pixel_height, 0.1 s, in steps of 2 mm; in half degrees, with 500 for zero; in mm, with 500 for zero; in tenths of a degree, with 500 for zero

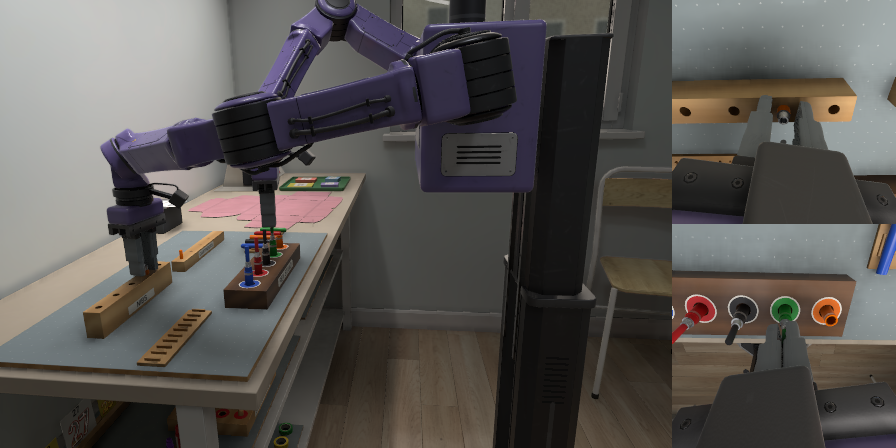R -147 261 990, 0 100 0, -7 0 100, 6. L -370 312 869, 0 100 0, 34 0 94, 25. Base. Camera 1183, -1 26 96, 100 3 0

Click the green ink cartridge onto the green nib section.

R268225456500500500494 L143266435500500500500 B500500500
